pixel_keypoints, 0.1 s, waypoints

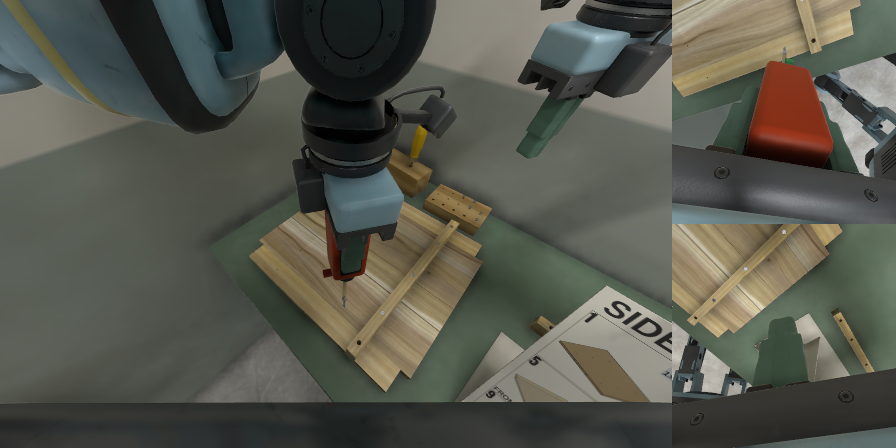R 246 -98 307, 0 63 77, 94 -27 22, 0. L 10 23 284, 0 65 76, 24 74 -63, 42. Base. Head 0 50. Camera 516, 0 -64 -77

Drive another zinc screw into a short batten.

R778201499687384498702378500 L539441430530597461522535447 B500500500 E501500
